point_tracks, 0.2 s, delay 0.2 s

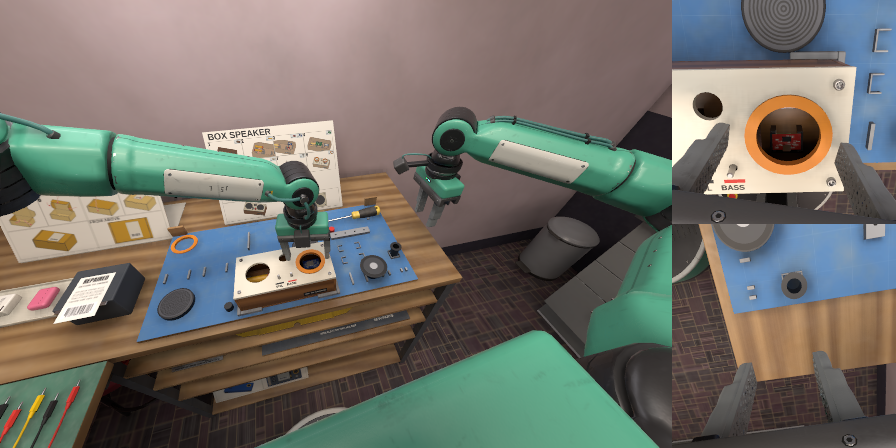R 223 -24 585, 1 72 70, -26 -67 69, 46. L -71 75 587, 1 71 71, 100 -5 2, 86. Base. Camera 573, 0 -72 -70
0: (439.2, 171.6, 0.501)
1: (431.9, 222.4, 0.562)
2: (418.0, 205.2, 0.608)
10: (301.0, 218.2, 0.503)
11: (327.7, 251.9, 0.589)
12: (285.4, 254.0, 0.586)
base: (0.000, 0.000, 0.000)

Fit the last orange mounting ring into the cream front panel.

0: (439.0, 171.6, 0.501)
1: (431.7, 222.4, 0.562)
2: (417.9, 205.2, 0.608)
10: (266.4, 207.9, 0.512)
11: (298.8, 241.9, 0.599)
12: (254.4, 245.2, 0.594)
